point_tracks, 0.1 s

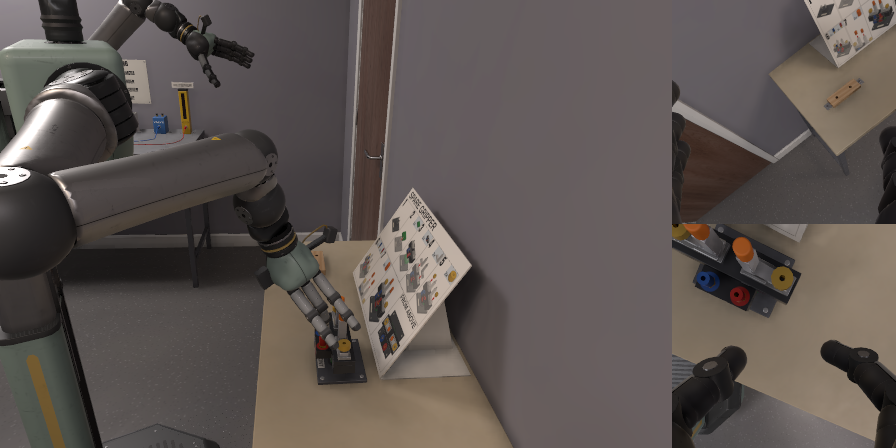R -42 152 779, 30 79 53, 58 29 -76, 49, tips 0 -35 145, 23 101 130, 0 33 147, -23 103 129. L -300 -445 1282, 78 62 6, -48 66 -58, 126, tips 0 76 145, 23 -74 147, 0 -74 147, -23 -74 147. Camera 657, 3 -91 -41
0: (286.2, 258.0, 0.715)
1: (300.7, 301.0, 0.805)
2: (321.9, 318.4, 0.752)
3: (0.000, -0.035, 0.145)
4: (0.023, 0.101, 0.130)
5: (0.000, 0.033, 0.147)
6: (-0.023, 0.103, 0.129)
10: (197.9, 42.2, 1.276)
11: (214.9, 81.0, 1.240)
12: (246.2, 57.9, 1.325)
13: (0.000, 0.076, 0.145)
14: (0.023, -0.074, 0.147)
15: (0.000, -0.074, 0.147)
16: (-0.023, -0.074, 0.147)

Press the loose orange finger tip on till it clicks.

done
